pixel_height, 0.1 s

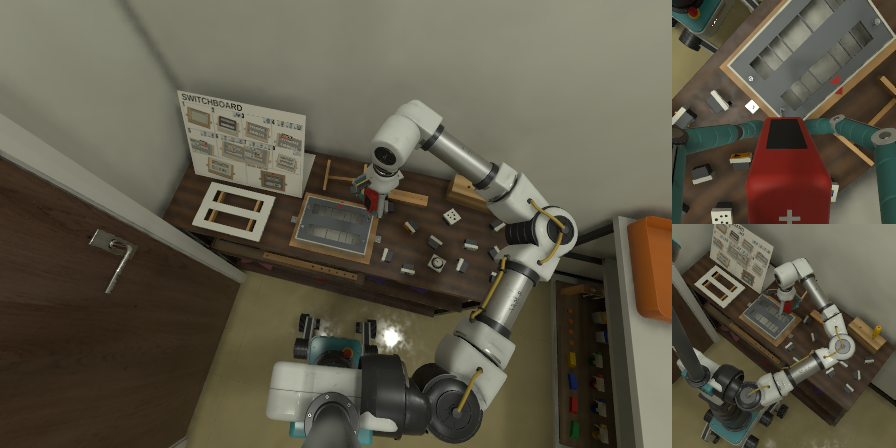R 106 766 358, -2 100 2, -4 -2 100, 39, tips 0 -28 198, 24 14 198, -19 11 197. Base. Camera 954, 0 93 36, 100 0 0

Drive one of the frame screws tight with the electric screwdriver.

R372203187500500500485t501532489i460469478m529480487
